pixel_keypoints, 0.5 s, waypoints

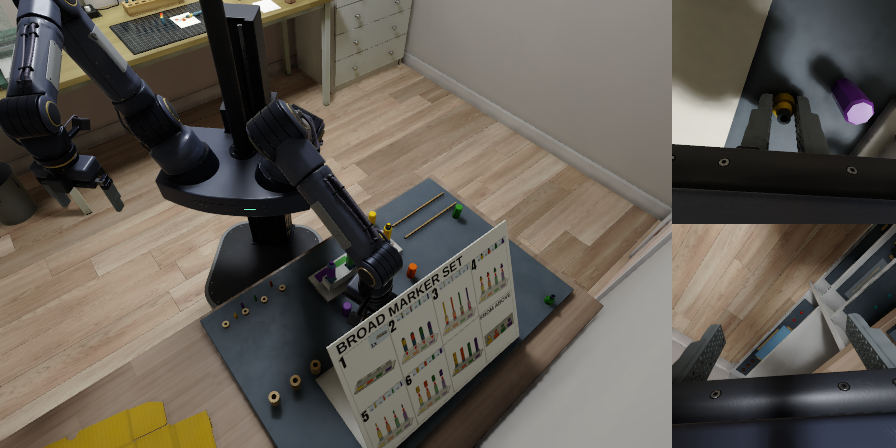R -527 -46 853, -2 62 79, 100 8 -4, 110. L 77 216 920, -2 62 78, -81 -47 35, 20. Base. Camera 1726, 2 -62 -78

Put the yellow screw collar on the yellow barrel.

R227405500 L547529479534574474548576488 B500500500
